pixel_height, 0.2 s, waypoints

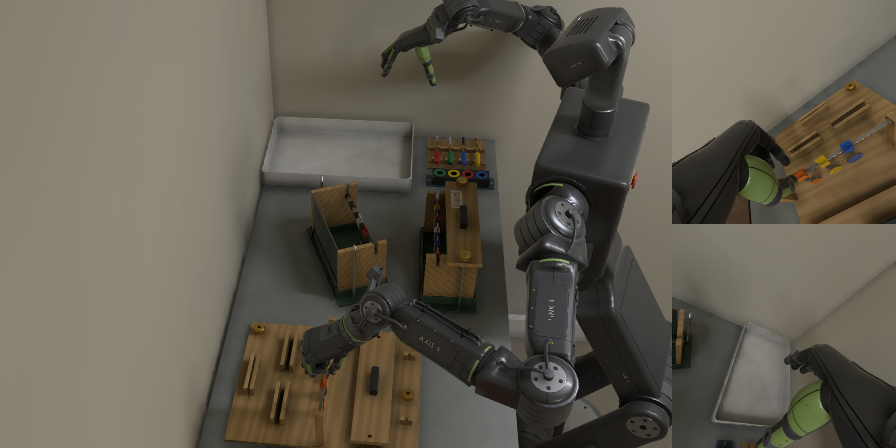R 162 1060 1699, 0 100 0, -92 0 39, 96, tips 15 -12 123, 21 106 124, 4 106 125, -13 107 122, -28 104 102. L -32 1239 985, 0 100 0, 100 0 -9, 6, tips 15 -32 124, 15 -62 126, 7 -44 74, -10 -40 66, -21 -39 60. Base. Camera 1390, -1 67 74, 100 1 0

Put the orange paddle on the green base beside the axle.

R408075330500500500500 L323369142500501501499t500500500i500500500m500500499l500500500 B500500500
